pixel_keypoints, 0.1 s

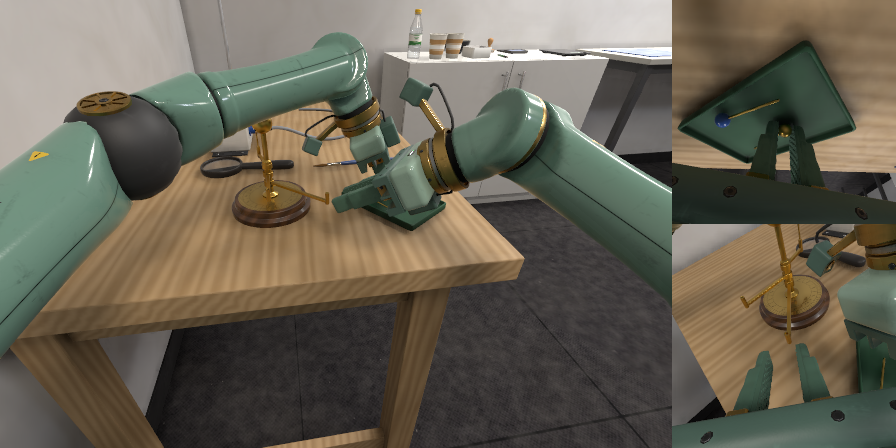R 17 -36 448, -77 24 59, 44 -48 76, 26. L 93 -63 569, 43 72 54, 4 -61 79, 14. Camera 280, 0 -84 -55

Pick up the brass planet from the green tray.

R593415501 L526356503552441494552450512
